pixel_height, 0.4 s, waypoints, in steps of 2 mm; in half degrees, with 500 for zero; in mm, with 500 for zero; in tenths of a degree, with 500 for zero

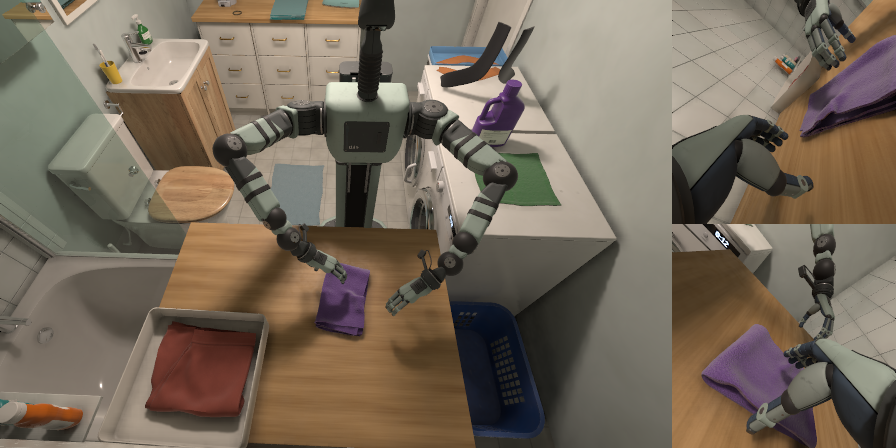R -19 928 472, 13 99 -4, 94 -14 -32, 81, tips 13 -11 103, 18 89 104, 3 89 106, -10 90 102. L 187 925 364, -33 92 -20, 79 39 47, 57, tips 13 -4 104, 17 -75 105, 3 -75 105, -11 -74 102. Base. Camera 1821, 0 81 58, 100 0 0

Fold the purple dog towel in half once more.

R342269440502489510500t500501500i500500500m500499500r500500500 L396303448500500500501t500500500i500500500m500500500r500500500 B500500500
